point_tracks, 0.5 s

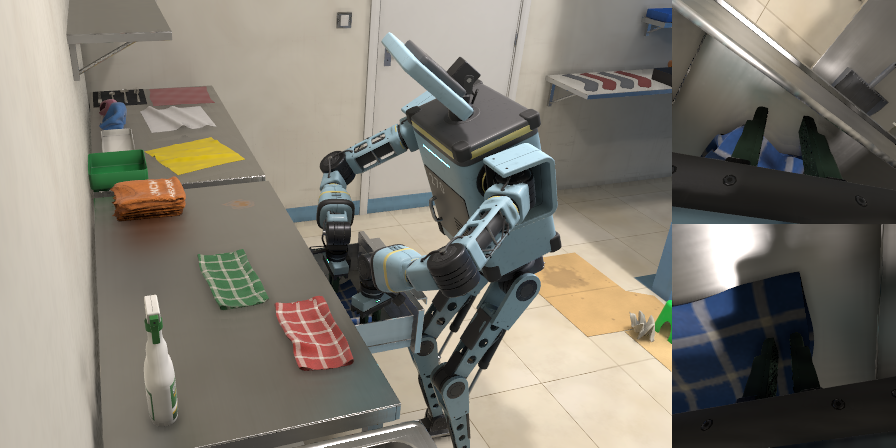R -8 198 2111, -7 83 56, -32 -55 77, 14. L 93 293 1873, -4 89 46, -74 28 -61, 33. Base. Camera 1887, 3 -89 -46
0: (335.1, 255.6, 2.044)
1: (334.1, 289.4, 2.098)
2: (330.7, 282.7, 2.125)
10: (371.2, 291.8, 1.818)
11: (361.7, 331.5, 1.857)
12: (375.1, 324.3, 1.889)
base: (0.000, 0.000, 0.000)

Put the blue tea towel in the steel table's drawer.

0: (334.9, 256.3, 2.047)
1: (334.0, 290.0, 2.101)
2: (330.6, 283.2, 2.127)
10: (366.5, 283.1, 1.855)
11: (356.9, 321.7, 1.896)
12: (370.8, 315.7, 1.925)
